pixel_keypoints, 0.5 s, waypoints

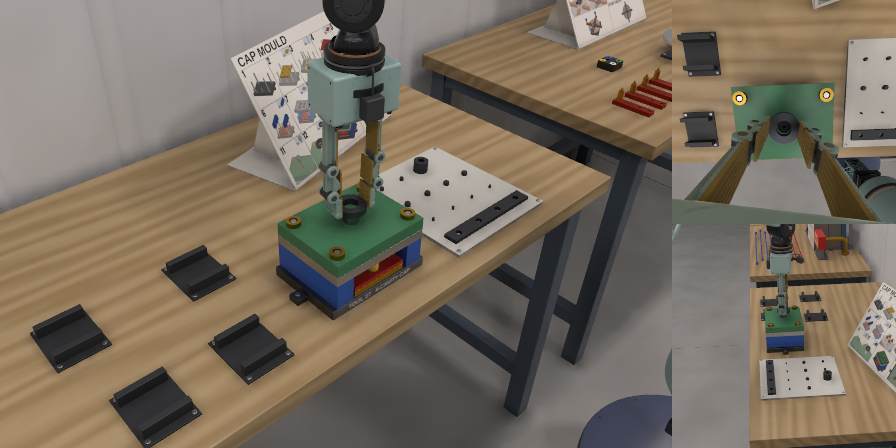R 25 -46 1114, -1 80 60, 85 -31 42, 51. Camera 780, 0 -80 -60

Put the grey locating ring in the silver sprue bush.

R515372504499473506529458502
